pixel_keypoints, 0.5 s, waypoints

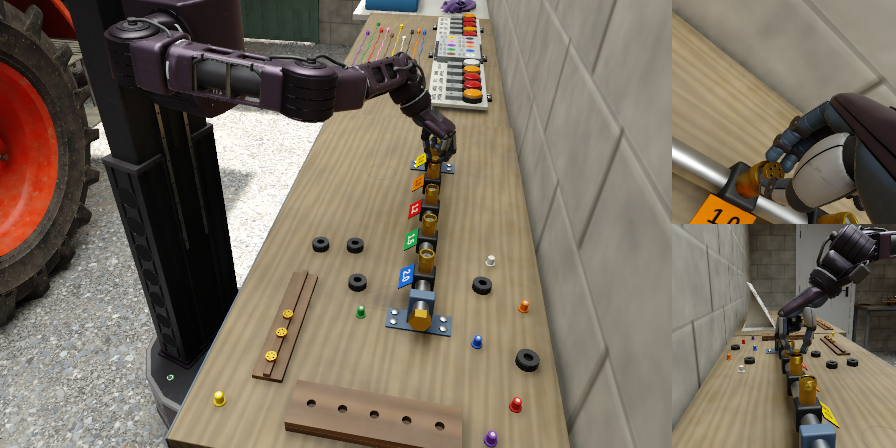R 216 -147 1088, -1 80 60, 95 19 -24, 12, tips 12 26 105, 20 50 106, 5 51 106, -8 35 51, -18 34 46. Base. Camera 1495, 0 -80 -60

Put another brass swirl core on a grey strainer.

R606321502589396503608401500t500495500i500506500m500506500r500500499l501500500
